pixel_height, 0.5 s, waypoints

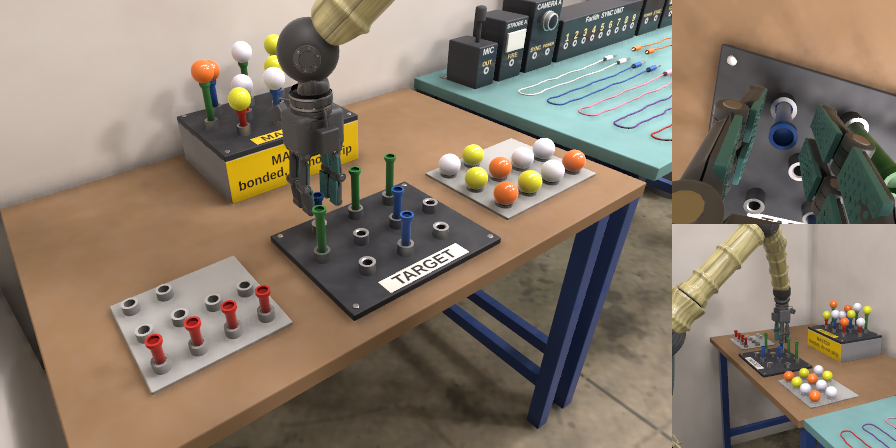R -48 436 728, -1 100 0, 83 1 56, 39. Camera 514, -2 56 83, 100 4 0

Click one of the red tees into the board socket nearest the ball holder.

R309173129500500500500
